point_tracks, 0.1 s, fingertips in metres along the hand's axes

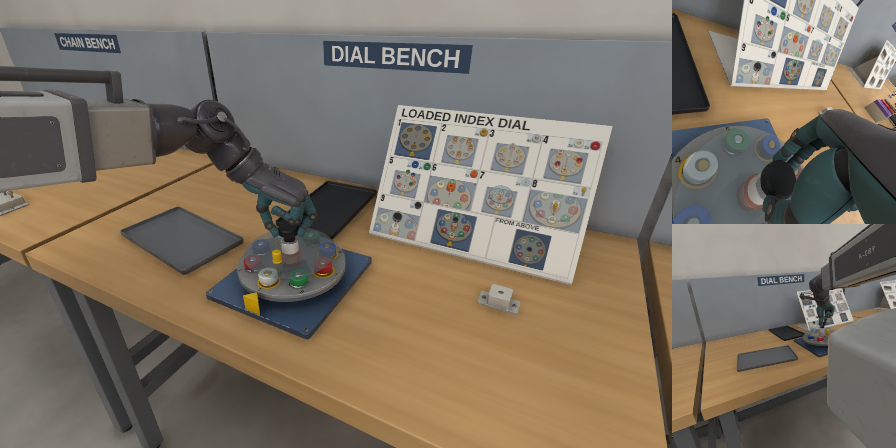R -88 8 751, 1 86 51, 99 -7 10, 31, tips 13 24 122, 24 70 123, 6 70 123, -8 28 65, -17 31 57. Base. Camera 494, -3 -87 -50
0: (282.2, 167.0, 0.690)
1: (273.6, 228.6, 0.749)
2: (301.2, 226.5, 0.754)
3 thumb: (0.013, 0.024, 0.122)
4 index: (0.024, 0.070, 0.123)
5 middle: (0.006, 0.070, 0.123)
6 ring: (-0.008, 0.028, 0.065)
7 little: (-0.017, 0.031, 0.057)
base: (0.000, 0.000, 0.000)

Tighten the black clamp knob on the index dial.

0: (282.5, 166.3, 0.692)
1: (279.1, 225.6, 0.757)
2: (296.8, 228.7, 0.746)
3 thumb: (0.017, 0.042, 0.116)
4 index: (0.023, 0.061, 0.121)
5 middle: (0.006, 0.061, 0.120)
6 ring: (-0.008, 0.028, 0.064)
7 little: (-0.016, 0.031, 0.058)
